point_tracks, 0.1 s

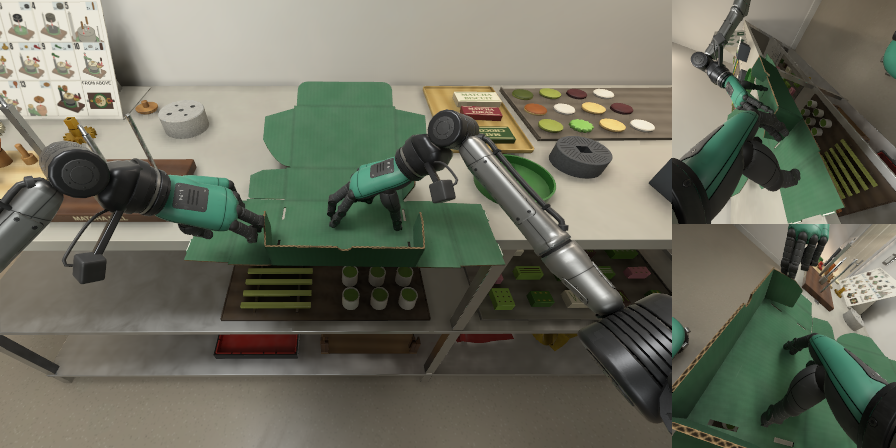R 55 -3 597, -3 66 75, -99 -11 5, 96, tips 15 -13 123, 24 106 124, 6 106 125, -10 40 67, -21 39 60. L -173 15 520, -2 31 95, -100 1 -2, 54, tips 15 -12 124, 24 -82 125, 6 -81 126, -10 -40 66, -21 -39 60. Base. Head 0 41. Camera 1305, 0 -67 -74
0: (372.3, 170.8, 0.507)
1: (395.9, 224.6, 0.594)
2: (333.5, 217.9, 0.600)
3: (0.015, -0.013, 0.123)
4: (0.024, 0.106, 0.124)
5: (0.006, 0.106, 0.125)
6: (-0.010, 0.040, 0.067)
7: (-0.021, 0.039, 0.060)
10: (199.6, 205.6, 0.406)
11: (204.7, 232.7, 0.519)
12: (251.1, 232.2, 0.521)
13: (0.015, -0.012, 0.124)
14: (0.024, -0.082, 0.125)
15: (0.006, -0.081, 0.126)
16: (-0.010, -0.040, 0.066)
17: (-0.021, -0.039, 0.060)
base: (0.000, 0.000, 0.000)
head: (-0.001, 0.722)

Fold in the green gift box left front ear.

0: (369.4, 179.7, 0.524)
1: (395.0, 231.5, 0.608)
2: (333.9, 225.9, 0.617)
3: (0.016, -0.009, 0.124)
5: (0.004, 0.112, 0.126)
7: (-0.021, 0.039, 0.059)
10: (223.9, 185.1, 0.410)
11: (222.7, 227.5, 0.516)
12: (269.5, 226.8, 0.518)
14: (0.023, -0.082, 0.125)
15: (0.006, -0.082, 0.126)
